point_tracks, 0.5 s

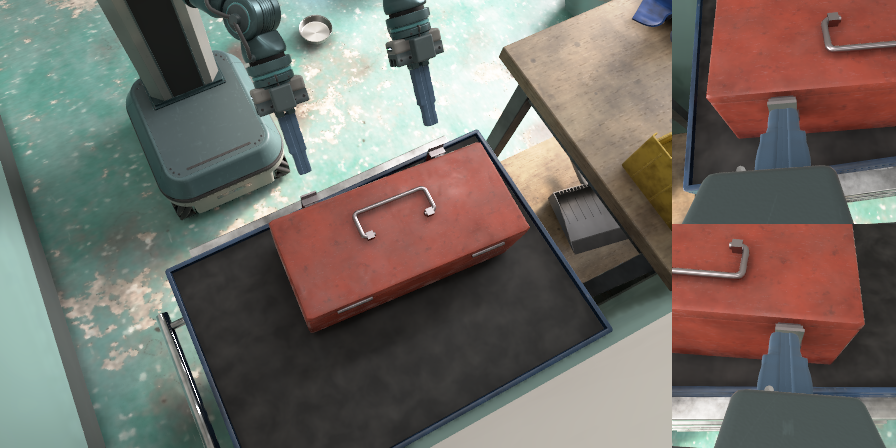R -54 -95 835, 29 89 36, -92 36 -14, 0. L 159 -180 870, 28 89 37, -92 35 -15, 0. Camera 1887, 1 -35 -94
0: (277.8, 92.9, 0.791)
1: (307.8, 162.8, 0.836)
2: (296.3, 167.0, 0.834)
10: (413.0, 45.2, 0.826)
11: (423.5, 118.8, 0.868)
12: (434.1, 115.0, 0.871)

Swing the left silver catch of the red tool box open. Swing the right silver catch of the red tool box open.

0: (278.6, 100.4, 0.800)
1: (308.4, 169.2, 0.844)
2: (297.1, 173.4, 0.842)
10: (413.7, 52.8, 0.835)
11: (424.4, 125.3, 0.876)
12: (434.8, 121.5, 0.879)
